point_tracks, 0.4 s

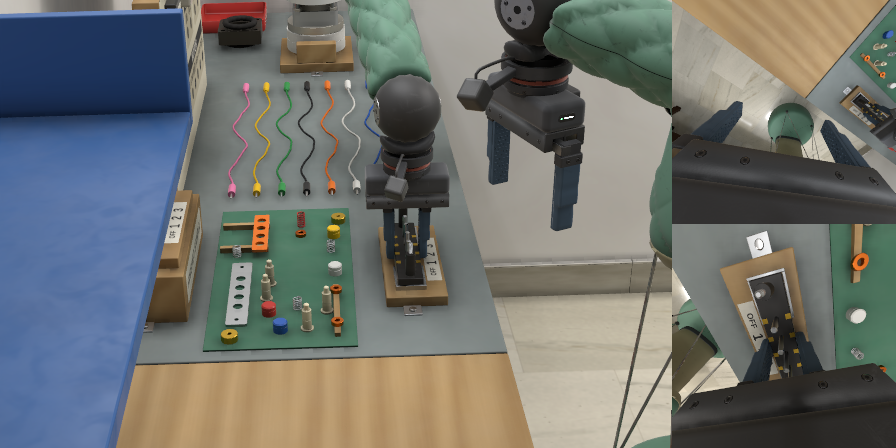R 98 33 1557, 3 88 47, -100 3 0, 33. L 202 -32 1172, 3 88 47, -41 -42 81, 110. Camera 790, -2 -88 -47
0: (405.8, 168.8, 1.500)
1: (424.6, 246.5, 1.557)
2: (386.3, 247.5, 1.557)
10: (534.4, 84.9, 1.116)
11: (495.3, 169.4, 1.225)
12: (563.6, 218.5, 1.119)

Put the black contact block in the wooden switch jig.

0: (406.0, 169.0, 1.500)
1: (430.2, 246.5, 1.557)
2: (381.1, 247.9, 1.557)
10: (534.4, 85.0, 1.116)
11: (495.2, 169.6, 1.225)
12: (563.5, 218.6, 1.119)
